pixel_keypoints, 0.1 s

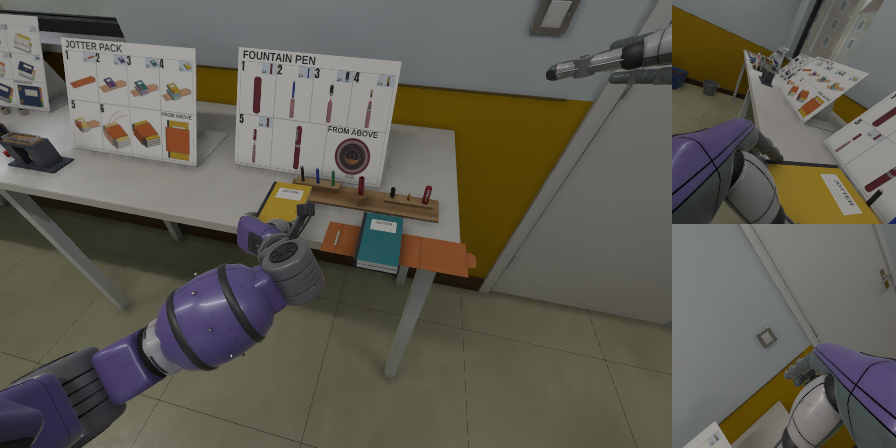R 275 -173 324, -47 -28 84, 86 -37 36, 96, tips 15 -12 123, 21 105 124, 4 106 126, -12 107 122. L -123 -8 614, 17 -22 96, 98 16 -14, 58, tips 15 3 125, 16 -96 127, 6 -45 63, -10 -43 56. Base. Head 14 46. Camera 511, 0 -70 -72

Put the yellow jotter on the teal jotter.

R901216499t500500500i500500500m500500500r500500500 L444525480480504486449496482t502459498i502540499m500500500r500500500
